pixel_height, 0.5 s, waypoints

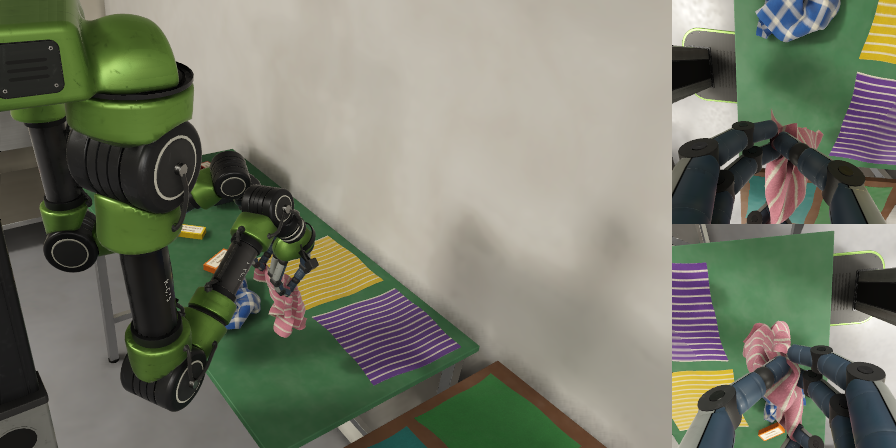R -32 790 1029, -5 100 5, -80 -1 -60, 0, tips 0 -4 145, 12 12 144, -12 7 149. L -96 789 1116, 4 100 -6, 80 0 60, 0, tips 0 0 144, 12 -14 144, -12 -9 148. Base. Camera 1071, 4 52 85, 100 -9 0

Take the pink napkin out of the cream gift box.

R284331147501502499500t500513493i500499499m500482492 L260304147501502500500t500489494i500502499m500515494 B500500500
